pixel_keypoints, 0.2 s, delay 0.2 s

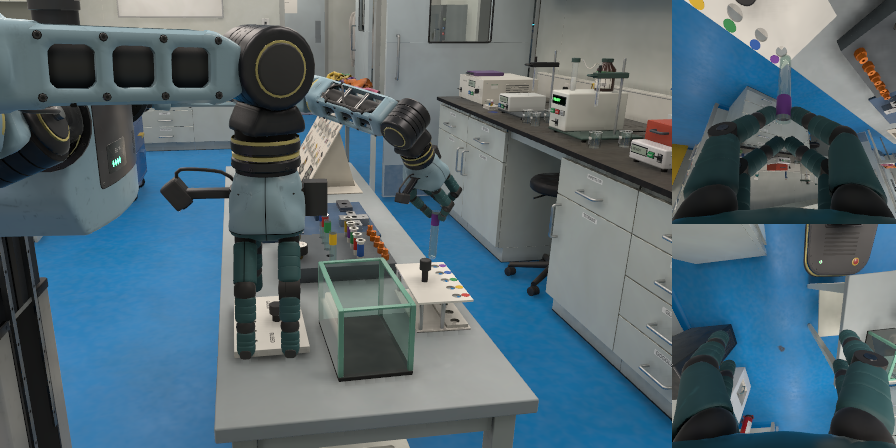R -61 78 587, 0 95 32, -6 -32 95, 112, tips 19 -66 131, 19 66 131, -19 66 131, -19 -66 131. L 204 -34 1229, 38 63 68, -75 -22 62, 11, tips 19 13 130, 19 -14 131, -19 -7 129, -19 8 129. Base. Camera 540, 0 -95 -32

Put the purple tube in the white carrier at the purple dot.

R430439500 L585416501599476498607479504t500495498i500509497m500501499r500499499 B500500500
